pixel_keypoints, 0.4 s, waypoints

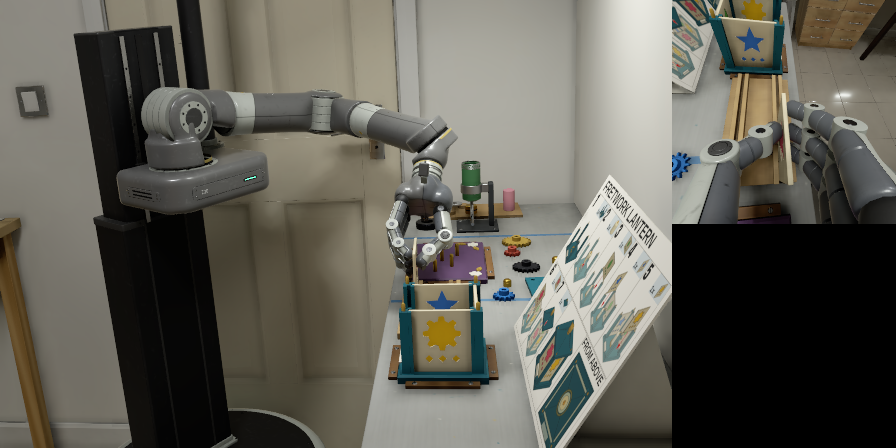R 147 62 1429, -18 84 -51, -97 -7 22, 0, tips 0 -13 175, 30 9 178, 0 10 178, -30 10 178. Base. Camera 568, -7 -96 -28

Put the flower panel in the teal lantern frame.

R584444494t500521489i500487494m500489495r500489495 B500500500
